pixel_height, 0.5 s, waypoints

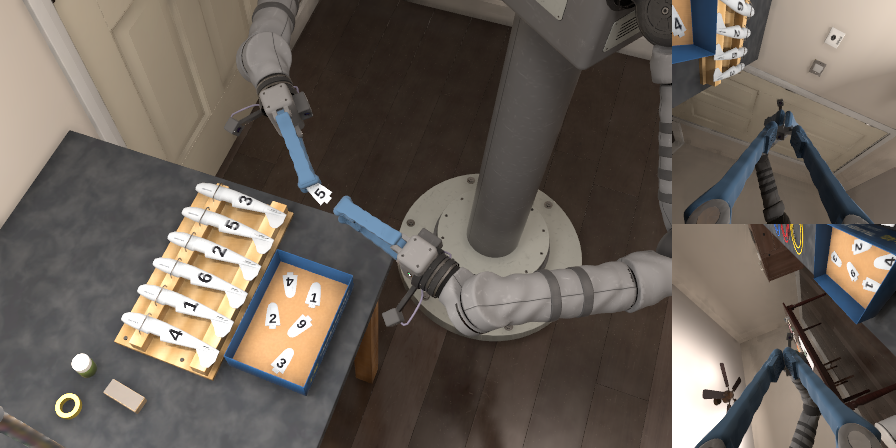R -93 978 632, 32 14 -94, 14 97 19, 0. L -30 981 575, -77 -1 64, -14 -97 -18, 22. Camera 1217, -4 87 49, 100 5 0

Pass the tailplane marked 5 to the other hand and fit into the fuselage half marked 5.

R293186223535518512500 L380234236500500500500
